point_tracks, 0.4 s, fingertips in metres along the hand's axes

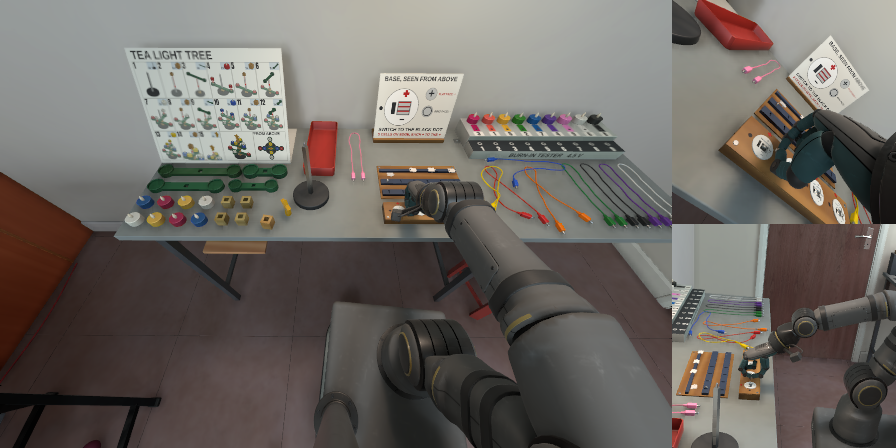R 182 -40 567, 1 47 88, 6 -88 47, 0, tips 15 33 90, 16 44 91, 5 38 53. Base. Camera 478, 0 -56 -83
0: (422.8, 176.1, 0.461)
1: (407.1, 210.4, 0.562)
2: (406.4, 203.7, 0.571)
3 thumb: (0.015, 0.033, 0.090)
4 index: (0.016, 0.044, 0.091)
5 middle: (0.005, 0.038, 0.053)
base: (0.000, 0.000, 0.000)

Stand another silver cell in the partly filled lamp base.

0: (417.0, 178.4, 0.465)
1: (402.5, 212.0, 0.566)
2: (401.8, 205.3, 0.576)
3 thumb: (0.015, 0.036, 0.089)
4 index: (0.017, 0.040, 0.089)
